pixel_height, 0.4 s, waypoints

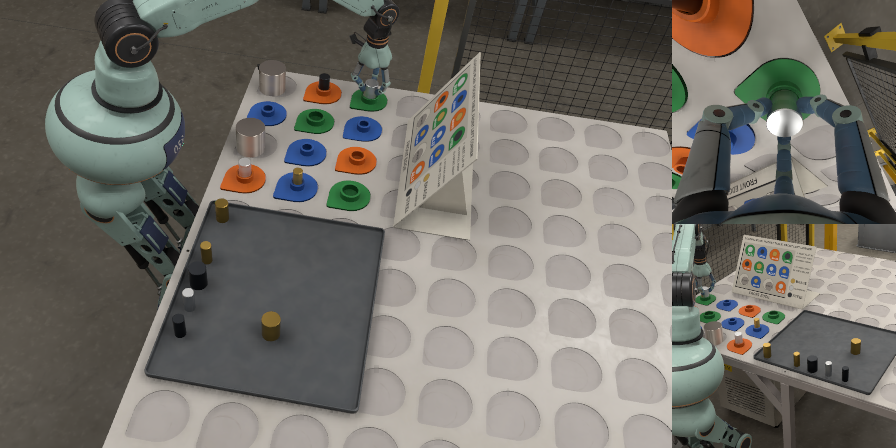R 194 1242 1679, 0 100 1, 97 0 23, 33, tips 0 -24 146, 21 12 146, -22 13 146. Base. Camera 1292, 5 74 67, 100 -7 0

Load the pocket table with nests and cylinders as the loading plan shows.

R370086047500500500512t500493501i507504501m494503500
